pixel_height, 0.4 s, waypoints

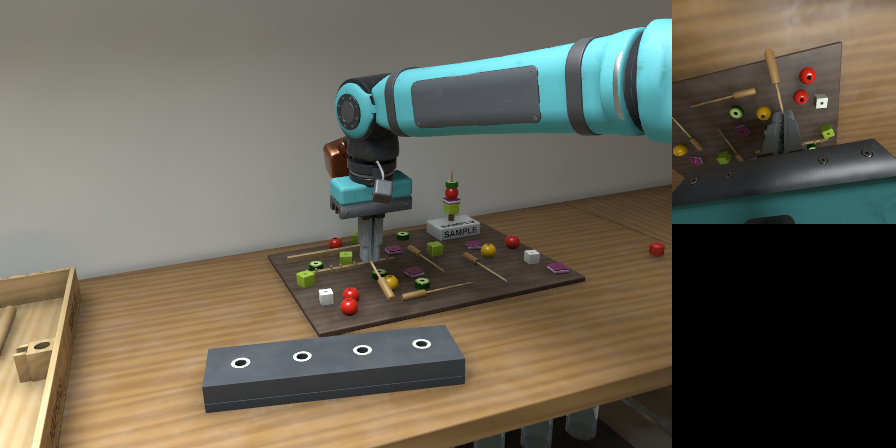R 35 330 829, -5 99 10, -94 -1 -34, 3. Base. Camera 419, -2 32 95, 100 5 0

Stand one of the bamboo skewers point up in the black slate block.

R385247121553499520503
